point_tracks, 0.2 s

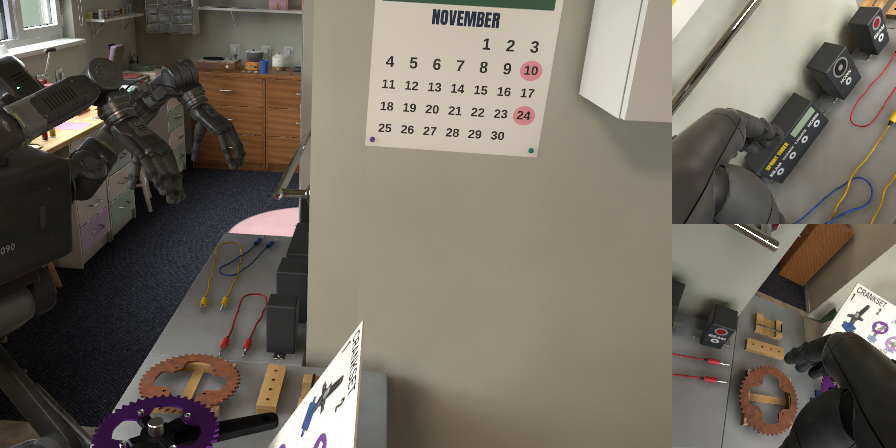R -349 -67 1256, -4 93 36, 89 19 -40, 96, tips 15 -12 123, 21 106 124, 4 106 125, -13 107 122, -28 104 102. L -302 -157 1612, -4 93 36, -89 -19 41, 96, tips 15 12 123, 21 -106 124, 4 -106 125, -13 -107 122, -28 -104 102. Base. Camera 1578, 4 -93 -36
0: (150.0, 126.7, 1.212)
1: (131.0, 182.9, 1.279)
2: (178.1, 193.4, 1.232)
3: (0.015, -0.012, 0.123)
4: (0.021, 0.106, 0.124)
5: (0.004, 0.106, 0.125)
6: (-0.013, 0.107, 0.122)
7: (-0.028, 0.104, 0.102)
10: (211.3, 111.5, 1.568)
11: (194.0, 156.1, 1.636)
12: (232.3, 163.4, 1.589)
13: (0.015, 0.012, 0.123)
14: (0.021, -0.106, 0.124)
15: (0.004, -0.106, 0.125)
16: (-0.013, -0.107, 0.122)
17: (-0.028, -0.104, 0.102)
base: (0.000, 0.000, 0.000)

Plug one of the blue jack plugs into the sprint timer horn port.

0: (150.1, 126.5, 1.213)
1: (131.0, 182.7, 1.280)
2: (178.1, 193.1, 1.233)
10: (211.4, 111.4, 1.569)
11: (194.1, 156.0, 1.636)
12: (232.4, 163.2, 1.589)
base: (-0.008, 0.023, 0.033)
